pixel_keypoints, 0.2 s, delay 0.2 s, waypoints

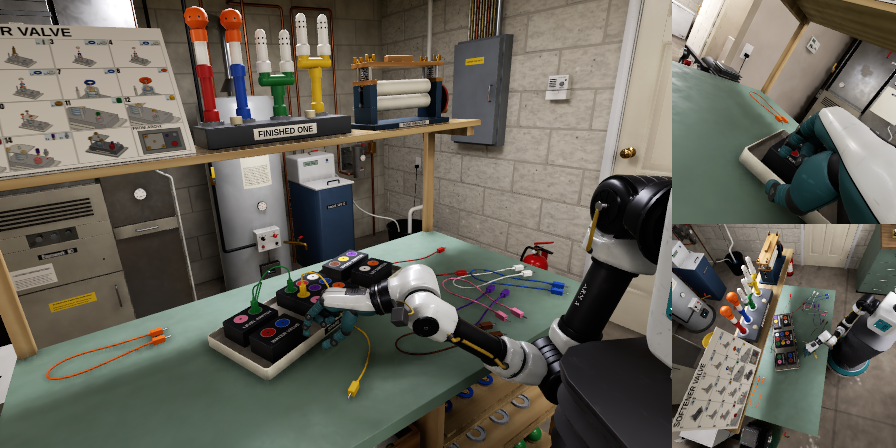R -37 224 753, -51 81 28, -84 -55 5, 16, tips 15 25 124, 15 69 125, 6 44 74, -10 40 66, -21 39 60. Base. Camera 547, -6 -94 -32

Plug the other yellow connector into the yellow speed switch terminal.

R516597491490672492478659491t500500500i500499500m500500500r500500499l500500500 B468518501
